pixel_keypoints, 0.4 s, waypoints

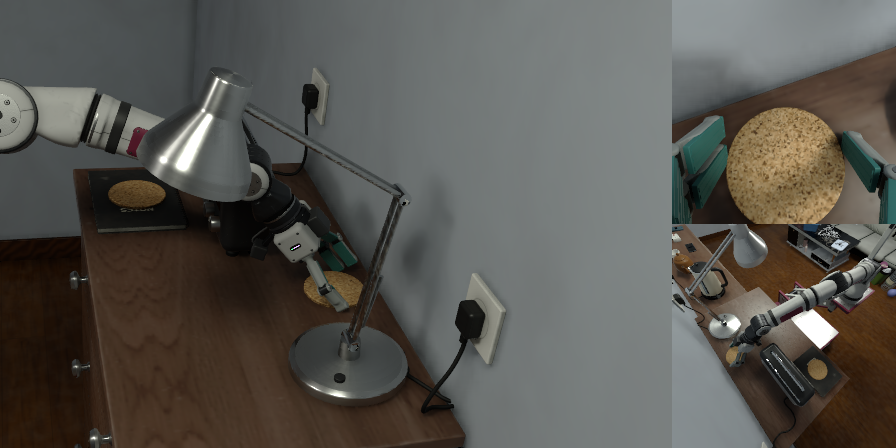R 10 95 1435, 57 69 44, -4 56 -83, 98. Camera 806, 13 -86 -49

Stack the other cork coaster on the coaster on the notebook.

R459497494506544493503608496
